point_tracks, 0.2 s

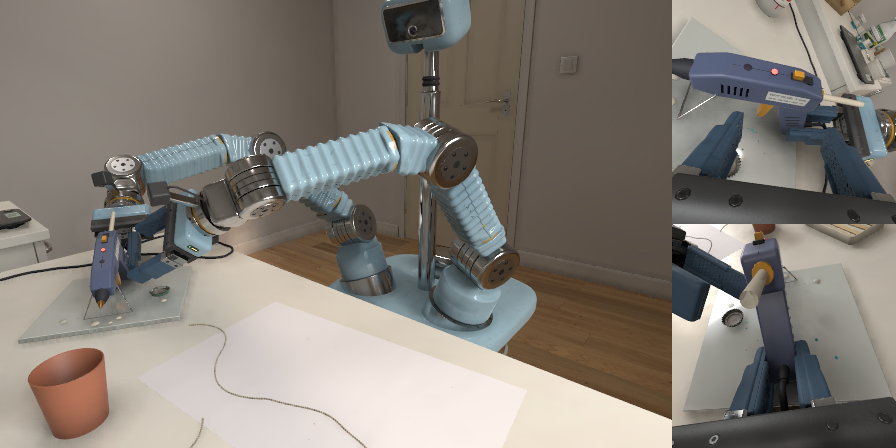R -367 73 699, 28 75 -60, -95 13 -29, 25. L -303 42 641, -85 42 31, -17 -78 60, 78. Camera 1033, -4 -96 -28
0: (123.3, 214.1, 0.771)
1: (135.3, 263.4, 0.705)
2: (106.6, 267.5, 0.692)
10: (199.9, 217.6, 0.604)
11: (146.1, 225.4, 0.671)
12: (138.7, 276.8, 0.612)

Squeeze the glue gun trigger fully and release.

0: (123.3, 214.1, 0.771)
1: (127.5, 264.4, 0.701)
2: (114.4, 266.2, 0.696)
10: (199.8, 217.6, 0.604)
11: (146.1, 225.4, 0.671)
12: (138.7, 276.8, 0.612)
